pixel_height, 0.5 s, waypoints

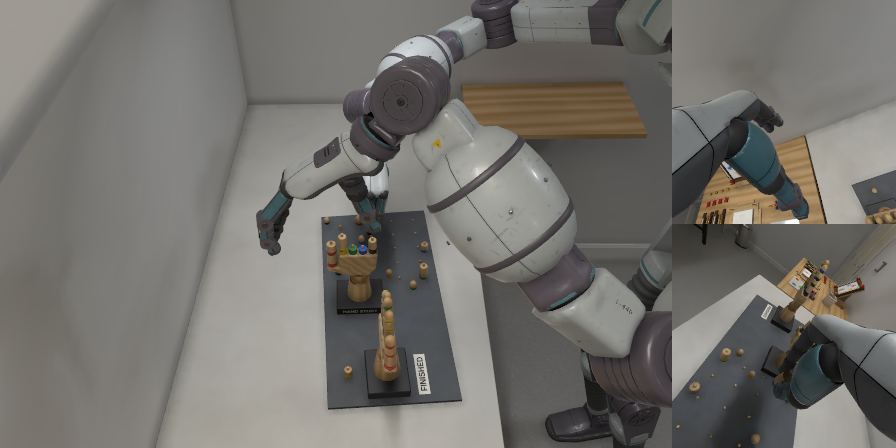R 40 1044 1109, -1 100 -1, -3 -1 -100, 4, tips 21 41 153, 24 75 155, 9 55 79. L -52 643 656, 0 100 -1, 99 0 13, 119, tips 22 14 152, 30 -130 154, 6 -130 154. Base. Camera 1215, -4 69 72, 100 5 0

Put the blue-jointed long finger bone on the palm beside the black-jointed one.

R360219237500500500496t502512497i502488496m500500500 L322230570500500500500 B500500500
